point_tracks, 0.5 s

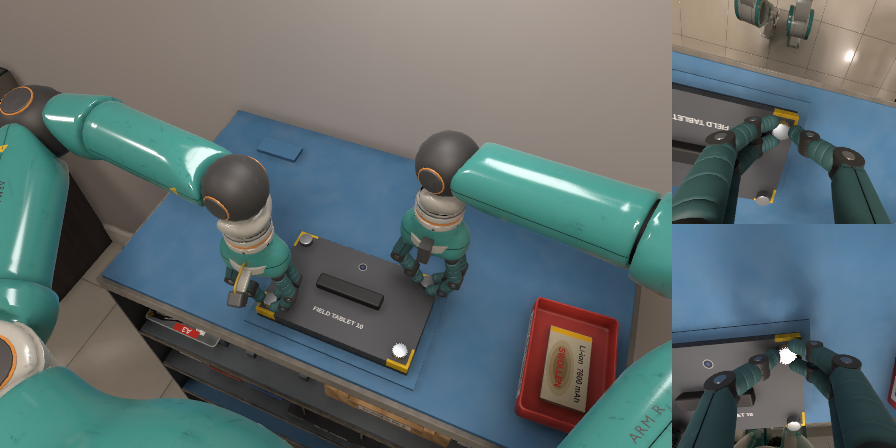R 130 79 754, 3 62 79, 89 34 -30, 8, tips 0 -12 145, 12 13 147, -12 13 146. L -98 103 746, 4 61 79, -97 -16 17, 9, tips 0 13 145, 12 -13 146, -12 -12 147. Base. Camera 700, -4 -61 -79
0: (434.8, 226.7, 0.659)
1: (415.8, 273.8, 0.758)
2: (434.1, 281.1, 0.749)
3: (0.000, -0.012, 0.145)
4: (0.012, 0.013, 0.147)
5: (-0.012, 0.013, 0.146)
10: (252.8, 247.3, 0.650)
11: (257.3, 293.1, 0.748)
12: (276.3, 296.9, 0.743)
13: (0.000, 0.013, 0.145)
14: (0.012, -0.013, 0.146)
15: (-0.012, -0.012, 0.147)
base: (0.000, 0.000, 0.000)

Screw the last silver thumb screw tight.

0: (433.8, 227.0, 0.659)
1: (413.2, 275.2, 0.756)
2: (435.4, 280.3, 0.750)
3: (0.000, -0.015, 0.145)
4: (0.012, 0.015, 0.147)
5: (-0.012, 0.016, 0.147)
10: (252.5, 247.7, 0.650)
11: (254.9, 294.8, 0.746)
12: (278.1, 295.6, 0.744)
13: (0.000, 0.016, 0.145)
14: (0.012, -0.016, 0.147)
15: (-0.012, -0.016, 0.147)
